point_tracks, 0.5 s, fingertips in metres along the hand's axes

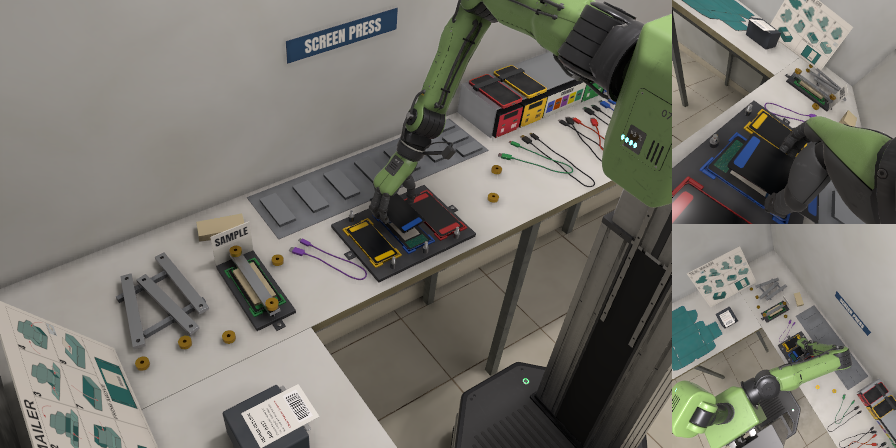R 141 -35 1558, 12 67 73, -83 48 -30, 61, tips 15 8 125, 24 84 126, 6 83 125, -10 40 63. Base. Camera 1128, -1 -71 -70
0: (392.2, 170.4, 1.470)
1: (409.1, 199.8, 1.570)
2: (381.3, 216.1, 1.546)
3 thumb: (0.015, 0.008, 0.125)
4 index: (0.024, 0.084, 0.126)
5 middle: (0.006, 0.083, 0.125)
6 ring: (-0.010, 0.040, 0.063)
base: (0.000, 0.000, 0.000)

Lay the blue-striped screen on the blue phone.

0: (398.7, 175.0, 1.459)
1: (415.0, 205.0, 1.557)
2: (387.9, 220.4, 1.535)
3 thumb: (0.015, 0.009, 0.125)
4 index: (0.024, 0.083, 0.126)
5 middle: (0.006, 0.082, 0.125)
